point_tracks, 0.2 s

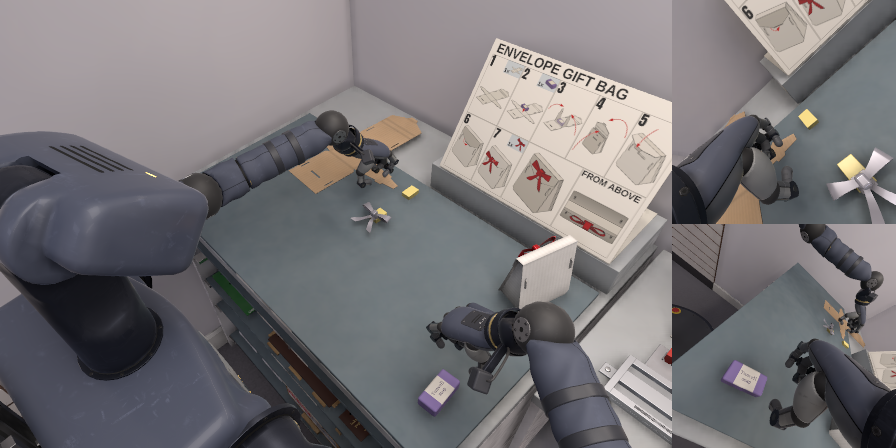R 202 225 827, 8 68 73, -66 -51 55, 35, tips 15 12 117, 15 80 116, 6 44 73, -10 40 65, -21 39 59. L 100 -105 1207, 7 69 72, -83 44 -35, 20, tips 17 -23 106, 17 -71 108, 7 -44 74, -10 -40 66, -21 -40 59. Base. Camera 1652, -7 -69 -72
0: (463.1, 318.1, 0.740)
1: (468.7, 367.9, 0.812)
2: (442.7, 346.5, 0.842)
3: (0.015, 0.012, 0.117)
4: (0.015, 0.080, 0.116)
5: (0.006, 0.044, 0.073)
6: (-0.010, 0.040, 0.065)
7: (-0.021, 0.039, 0.059)
10: (375.1, 140.2, 1.121)
11: (369.4, 183.6, 1.200)
12: (382.4, 176.8, 1.214)
13: (0.017, -0.023, 0.106)
14: (0.017, -0.071, 0.108)
15: (0.007, -0.044, 0.074)
16: (-0.010, -0.040, 0.066)
17: (-0.021, -0.040, 0.059)
base: (0.000, 0.000, 0.000)

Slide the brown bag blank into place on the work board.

0: (448.3, 341.7, 0.745)
1: (456.3, 389.9, 0.816)
2: (427.8, 367.1, 0.847)
3: (0.015, 0.010, 0.115)
4: (0.015, 0.084, 0.114)
5: (0.006, 0.044, 0.075)
6: (-0.009, 0.040, 0.066)
7: (-0.021, 0.039, 0.060)
10: (387.5, 136.3, 1.141)
11: (381.5, 179.1, 1.220)
12: (393.5, 172.0, 1.235)
16: (-0.010, -0.040, 0.065)
